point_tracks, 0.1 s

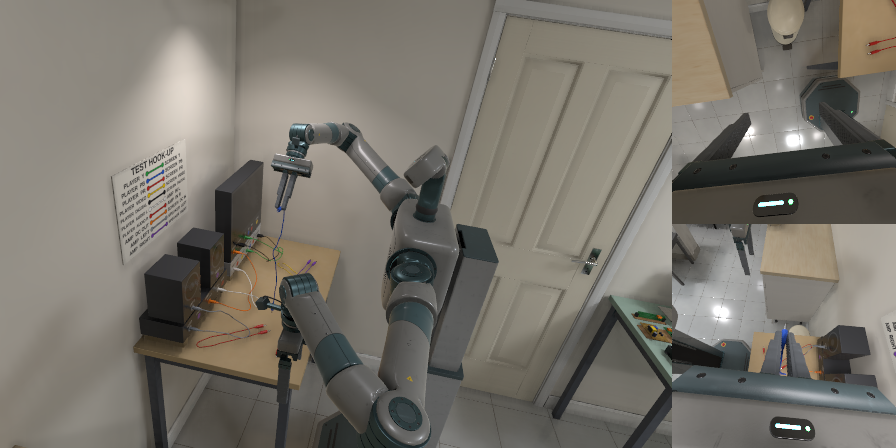R -179 -60 1322, -24 94 -22, -97 -21 14, 10. L -114 372 1003, -13 88 46, 16 -44 88, 128. Base. Camera 1918, 13 -88 -46
0: (289.8, 170.7, 1.349)
1: (284.4, 205.4, 1.320)
2: (275.6, 203.5, 1.324)
10: (292.9, 337.6, 0.947)
11: (296.3, 352.3, 1.068)
12: (280.7, 398.6, 0.937)
base: (0.000, 0.000, 0.000)

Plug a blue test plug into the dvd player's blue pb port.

0: (289.8, 170.7, 1.349)
1: (282.9, 205.1, 1.321)
2: (277.0, 203.8, 1.324)
10: (292.9, 337.6, 0.947)
11: (296.2, 352.4, 1.068)
12: (280.7, 398.7, 0.937)
